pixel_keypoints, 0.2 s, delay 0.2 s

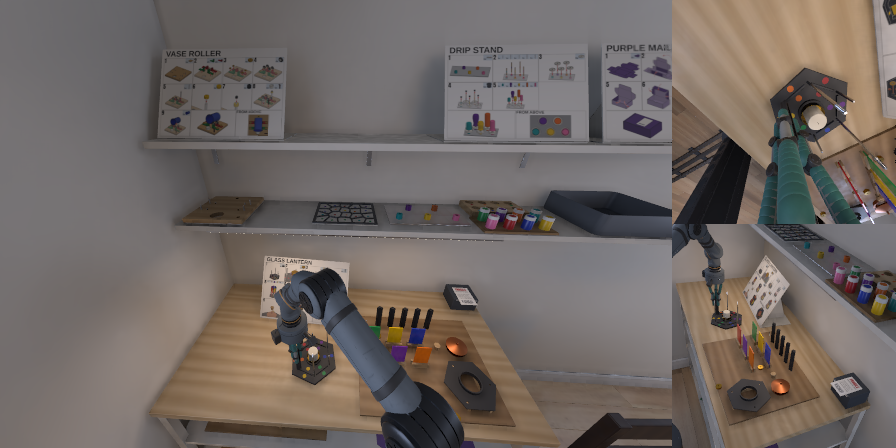R -147 493 836, 0 89 46, -13 -46 88, 12. Base. Camera 918, 0 -88 -47

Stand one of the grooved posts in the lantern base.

R457665503460701509460692497
